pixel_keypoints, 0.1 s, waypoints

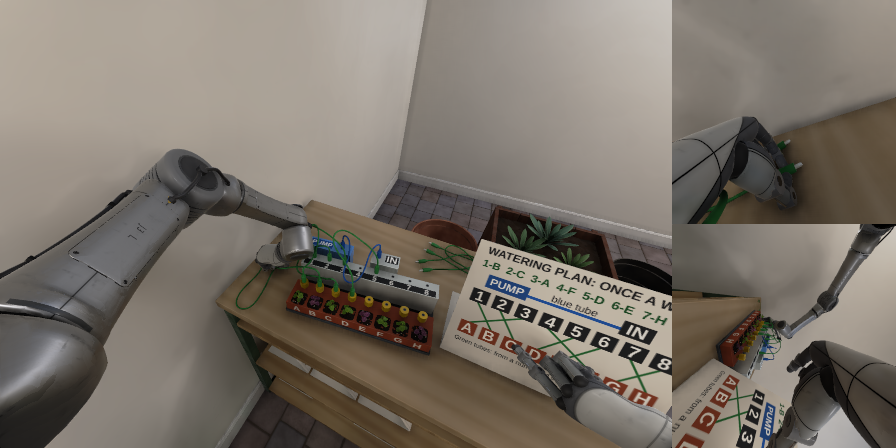R 380 245 482, 13 -25 96, -94 -34 4, 74, tips 9 -10 133, 16 113 134, 7 47 80, -11 44 71. L -196 139 912, 2 58 81, 97 18 -15, 0, tips 18 -39 121, 19 -62 123, 7 -49 68, -11 -47 60. Base. Head 7 42. Camera 716, 0 -74 -67

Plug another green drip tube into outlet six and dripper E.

R769806501739720500689692501t500501500i500499500m500500500r500500499 L432533501445563500436560502t500488496i503512494m500500500r500500500 B500500499 E499500
